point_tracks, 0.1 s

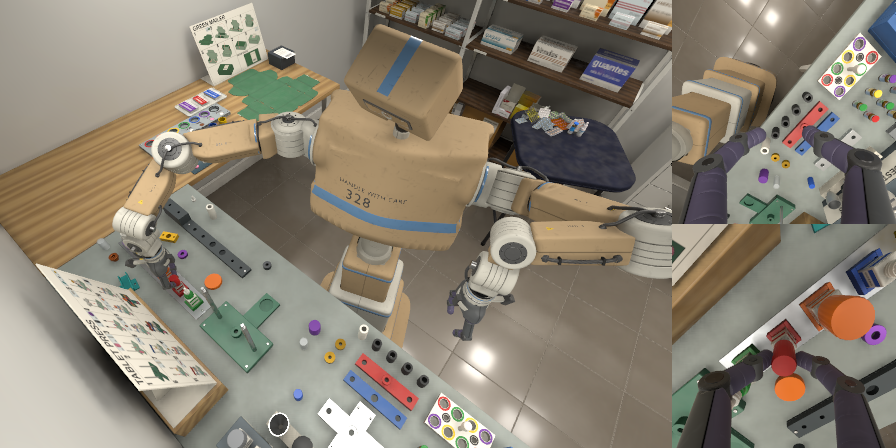R -523 176 1086, -3 60 80, -18 -79 58, 20, tips 0 -18 147, 0 18 147. L 285 233 815, -4 61 79, 4 80 -60, 37, tips 0 27 146, 0 -27 147. Base. Camera 1081, 4 -60 -80
0: (157.6, 258.7, 0.990)
1: (171.5, 283.4, 1.074)
2: (172.7, 272.4, 1.097)
3: (0.000, -0.018, 0.147)
4: (0.000, 0.018, 0.147)
10: (470.9, 298.4, 0.720)
11: (456.2, 331.5, 0.798)
12: (450.2, 308.5, 0.832)
13: (0.000, 0.027, 0.146)
14: (0.000, -0.027, 0.147)
base: (0.000, 0.000, 0.000)

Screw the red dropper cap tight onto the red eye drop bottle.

0: (157.8, 258.6, 0.991)
1: (170.0, 281.0, 1.080)
2: (174.6, 274.7, 1.094)
3: (0.000, 0.000, 0.138)
4: (0.000, -0.011, 0.133)
10: (471.0, 298.3, 0.720)
11: (456.2, 331.5, 0.798)
12: (450.2, 308.4, 0.832)
